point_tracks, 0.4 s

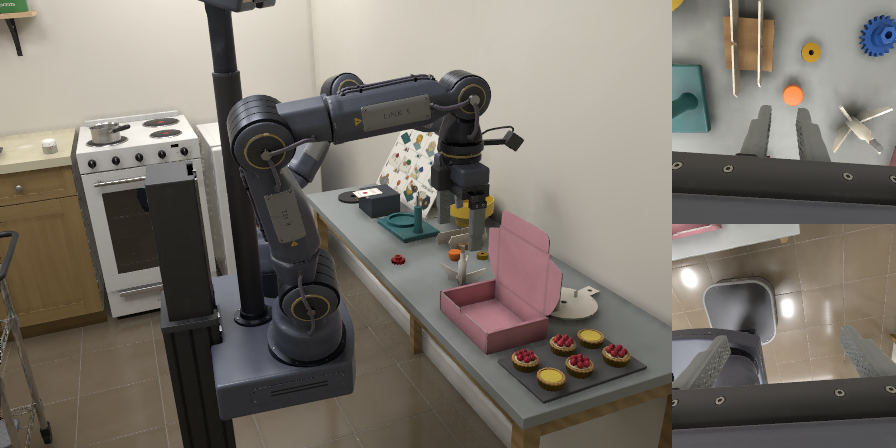R 204 9 1015, 5 92 38, 25 36 -90, 110. L 339 -63 1723, 18 89 41, 32 34 -88, 24. Base. Camera 786, -5 -92 -38
0: (459.8, 158.9, 0.969)
1: (441.8, 214.7, 1.073)
2: (475.6, 243.4, 0.957)
10: (450.7, 161.0, 1.674)
11: (458.9, 203.2, 1.704)
12: (451.2, 198.4, 1.743)
base: (0.000, 0.000, 0.000)

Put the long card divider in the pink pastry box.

10: (449.3, 175.2, 1.769)
11: (458.3, 214.5, 1.800)
12: (450.8, 209.7, 1.839)
